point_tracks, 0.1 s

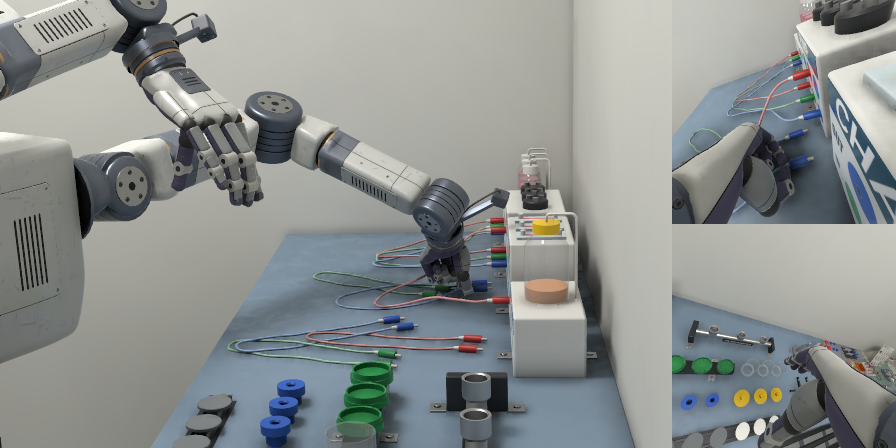R -138 -43 1272, 5 97 25, 78 12 -62, 96, tips 15 -12 123, 21 106 124, 4 106 125, -13 107 122, -28 104 102. L 223 121 1928, 31 91 28, 17 24 -96, 0, tips 18 -37 106, 19 -52 108, 7 -43 65, -10 -41 58, -21 -40 52. Base. Camera 614, -5 -97 -25
0: (205.7, 79.8, 1.242)
1: (178.6, 180.3, 1.308)
2: (251.0, 190.7, 1.236)
3: (0.015, -0.012, 0.123)
4: (0.021, 0.106, 0.124)
5: (0.004, 0.106, 0.125)
6: (-0.013, 0.107, 0.122)
7: (-0.028, 0.104, 0.102)
10: (444.9, 229.9, 1.894)
11: (466.3, 294.8, 1.918)
12: (463.1, 291.4, 1.937)
13: (0.018, -0.037, 0.106)
14: (0.019, -0.052, 0.108)
15: (0.007, -0.043, 0.065)
16: (-0.010, -0.041, 0.058)
17: (-0.021, -0.040, 0.052)
base: (0.000, 0.000, 0.000)

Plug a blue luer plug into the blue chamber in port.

0: (204.8, 79.6, 1.241)
1: (177.8, 180.2, 1.307)
2: (250.2, 190.5, 1.235)
10: (438.9, 210.0, 1.885)
11: (460.8, 275.9, 1.906)
12: (457.8, 272.9, 1.925)
13: (0.018, -0.040, 0.105)
14: (0.020, -0.049, 0.107)
15: (0.007, -0.044, 0.064)
